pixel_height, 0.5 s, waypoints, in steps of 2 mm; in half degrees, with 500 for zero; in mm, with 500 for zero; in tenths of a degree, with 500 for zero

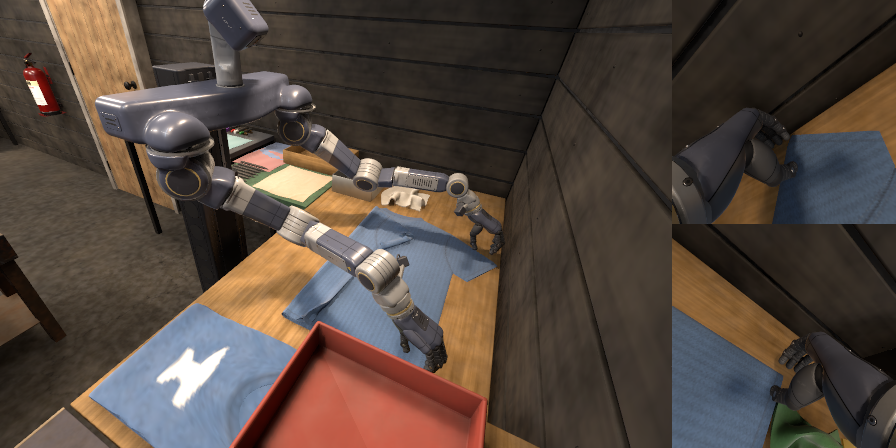R 217 612 411, 3 100 -2, 89 -3 -45, 36, tips 15 21 124, 21 73 125, 4 73 125, -12 73 121, -28 75 109. L 529 611 808, 11 99 -6, -88 13 46, 36, tips 15 -21 124, 22 -72 125, 4 -72 126, -12 -73 122, -28 -74 109. Base. Camera 1469, 3 55 83, 100 -5 0

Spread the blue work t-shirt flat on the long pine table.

R411361408500500500501t500500500i500500500m500500500r500500500l500500500 L479257408505500510501t500499500i500500500m500500500r500501500l500501500 B500500500
